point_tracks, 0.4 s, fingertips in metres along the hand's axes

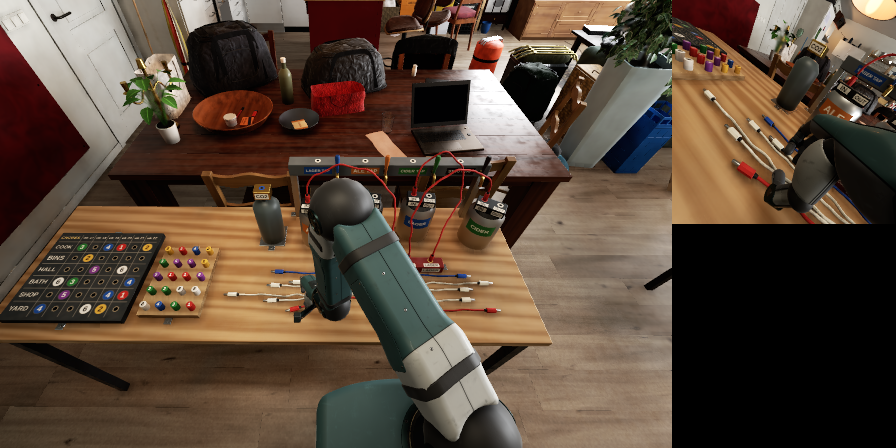R -99 236 948, -25 61 75, -27 -79 55, 15, tips 17 26 107, 17 68 107, 6 43 74. Base. Camera 949, 0 -65 -76
0: (310.9, 279.9, 0.858)
1: (304.8, 302.6, 0.939)
2: (302.4, 292.4, 0.958)
3 thumb: (0.017, 0.026, 0.107)
4 index: (0.017, 0.068, 0.107)
5 middle: (0.006, 0.043, 0.074)
base: (0.000, 0.000, 0.000)

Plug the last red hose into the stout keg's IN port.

0: (301.6, 287.8, 0.894)
1: (294.5, 311.3, 0.967)
2: (292.8, 301.4, 0.989)
4 index: (0.017, 0.068, 0.108)
